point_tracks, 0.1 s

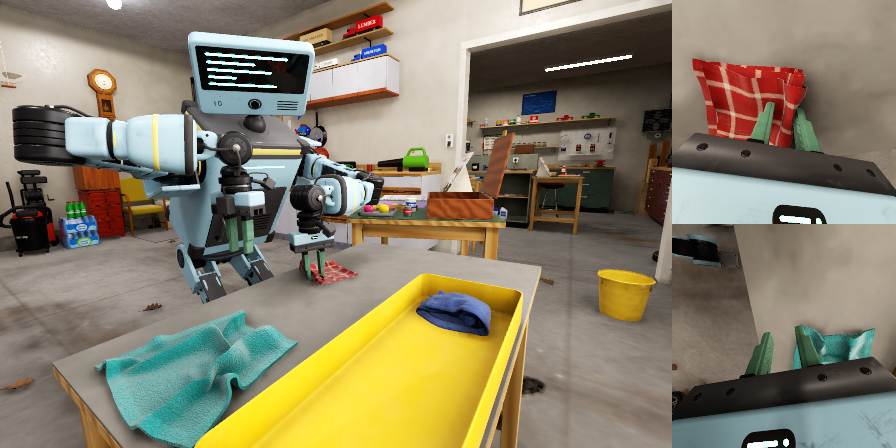R -208 50 701, 2 98 19, 89 7 -45, 31. L -57 136 869, 8 98 20, -91 15 -40, 27. Base. Camera 302, -2 -98 -18
0: (235.9, 190.9, 0.678)
1: (231.3, 244.4, 0.712)
2: (249.0, 246.8, 0.689)
10: (309.9, 230.0, 0.845)
11: (305.7, 274.7, 0.860)
12: (321.9, 271.0, 0.878)
base: (0.000, 0.000, 0.000)

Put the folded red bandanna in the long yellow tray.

0: (236.1, 190.8, 0.678)
1: (231.5, 244.4, 0.712)
2: (249.1, 246.8, 0.689)
10: (312.4, 230.4, 0.849)
11: (310.4, 274.5, 0.866)
12: (323.0, 271.5, 0.881)
